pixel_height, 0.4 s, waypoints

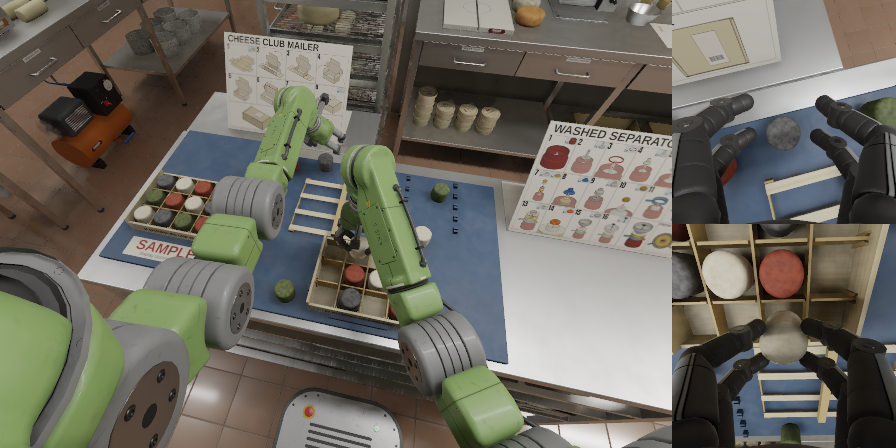R 57 642 376, 0 100 0, -98 0 21, 30, tips 19 -23 146, 18 23 146, -18 23 146, -18 -23 146. L -27 637 724, 25 84 48, 89 0 -46, 56, tips 19 36 146, 18 -36 146, -18 -35 146, -18 35 146. Base. Head 12 56. Camera 747, 0 83 56, 100 0 0

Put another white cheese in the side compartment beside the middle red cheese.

R358248071500500500485t500504499i500495499m500495499r500506498 L326141110500500500501t500500500i500500500m500500500r500500500 B500500500 E501500
